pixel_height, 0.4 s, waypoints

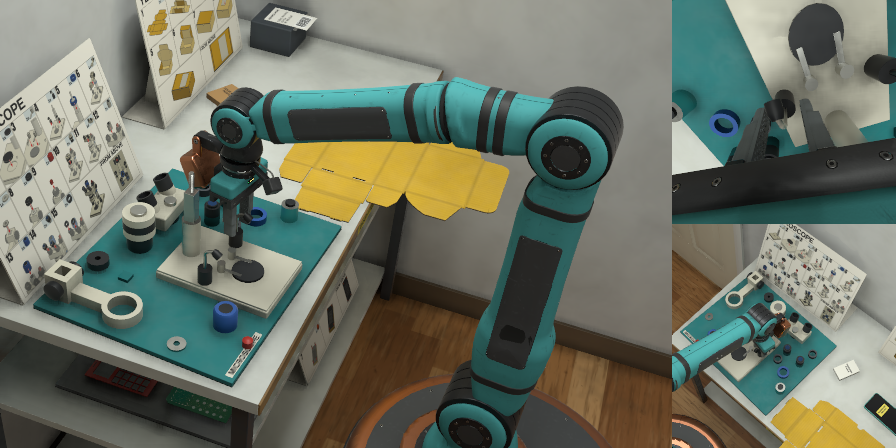R -73 1077 1335, 0 100 0, -52 0 -86, 36. Camera 1158, 6 62 78, 100 -10 0

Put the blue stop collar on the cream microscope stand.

R243188140500486500500
